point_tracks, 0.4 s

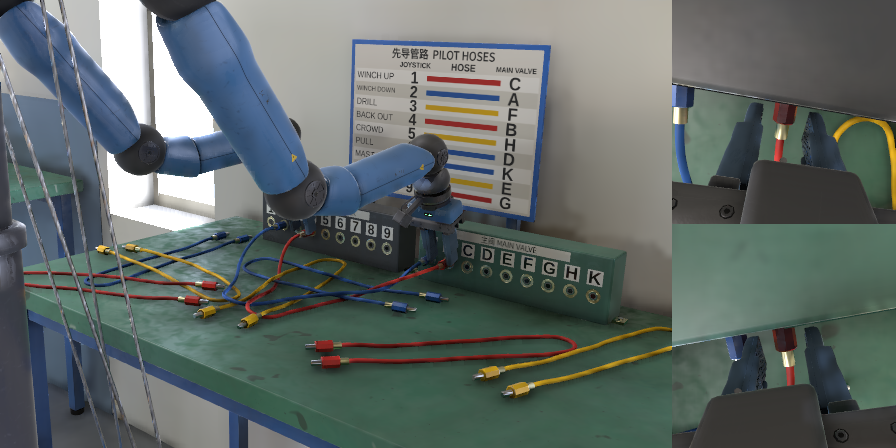R 209 61 1479, 19 85 49, 78 17 -60, 34. L -75 4 1691, 16 87 47, 79 17 -59, 34. Base. Camera 495, 2 -97 -25
0: (433.3, 201.7, 1.420)
1: (429.1, 251.4, 1.495)
2: (452.8, 256.7, 1.463)
10: (291.8, 177.1, 1.634)
11: (311.0, 226.7, 1.675)
12: (292.8, 222.5, 1.707)
base: (0.000, 0.000, 0.000)

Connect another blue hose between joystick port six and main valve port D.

0: (429.8, 168.9, 1.391)
1: (427.7, 221.4, 1.466)
2: (450.7, 226.6, 1.431)
10: (288.8, 147.9, 1.595)
11: (309.0, 199.7, 1.633)
12: (291.3, 195.7, 1.667)
